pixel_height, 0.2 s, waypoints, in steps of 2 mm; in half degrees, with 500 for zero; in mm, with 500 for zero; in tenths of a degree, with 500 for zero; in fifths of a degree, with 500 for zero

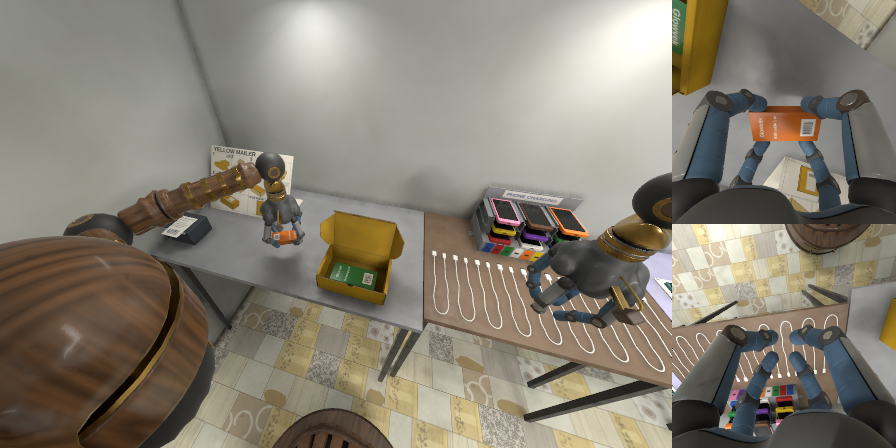R 476 467 251, 0 100 0, -34 0 94, 30, tips 0 -25 179, 25 0 179, 0 25 179, -25 0 179. L -185 588 581, 0 100 1, -56 1 -83, 73, tips 0 46 179, 46 0 178, -1 -47 178, -48 0 178. Base. Head 25 42. Camera 1519, 0 67 74, 100 0 0

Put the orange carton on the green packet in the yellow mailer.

R549302526500500500501t500500500i500500500m500500500r500500500 L283244466499514500485t500495498i493496498m504507498r508505498 B500500500
